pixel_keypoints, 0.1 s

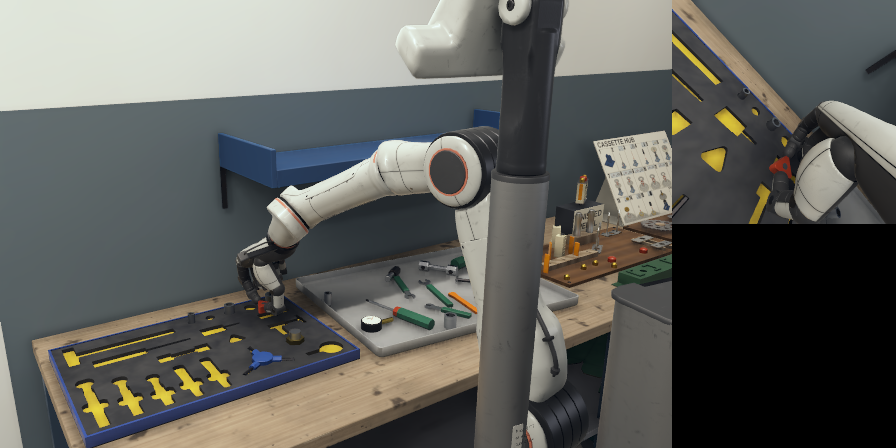R -155 182 1355, 9 90 42, -63 -28 73, 13, tips 25 41 154, 25 89 157, 9 64 89, -14 60 80, -31 59 72. Base. Camera 1436, -1 -96 -29

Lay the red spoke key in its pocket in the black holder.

R402565469414642473410636467t500505499i500494498m500500500r500500500l501500500 B500500500
